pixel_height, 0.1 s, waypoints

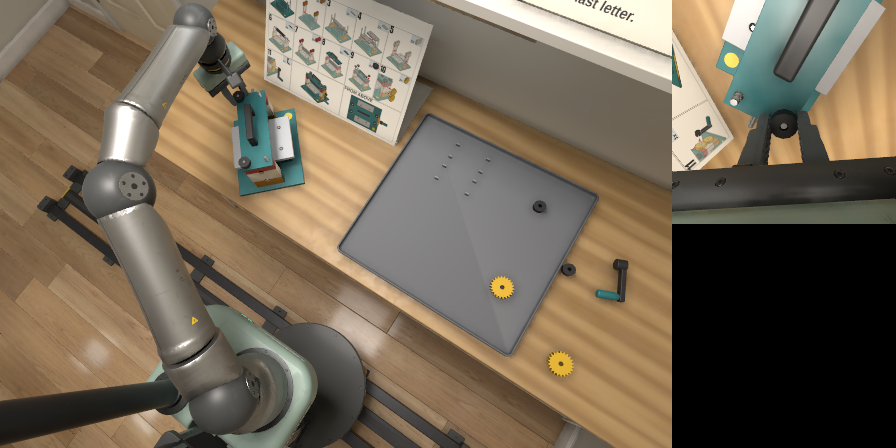R -351 819 583, 0 100 -1, -74 -1 -67, 25. Base. Camera 958, -13 95 29, 99 14 0

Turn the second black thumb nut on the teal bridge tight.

R237094138500453500510 B500500500
